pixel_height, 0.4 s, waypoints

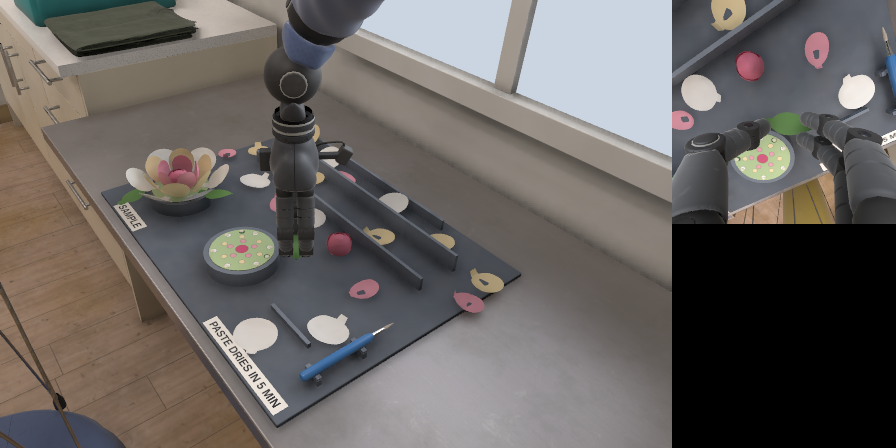R -49 541 699, 0 100 -1, 8 -1 -100, 36, tips 0 -29 176, 15 30 177, -15 28 177. Base. Camera 634, 2 60 80, 100 -3 0

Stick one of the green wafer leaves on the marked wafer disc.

R293233092500484499498t500501500i500500500m500499500 B500500500
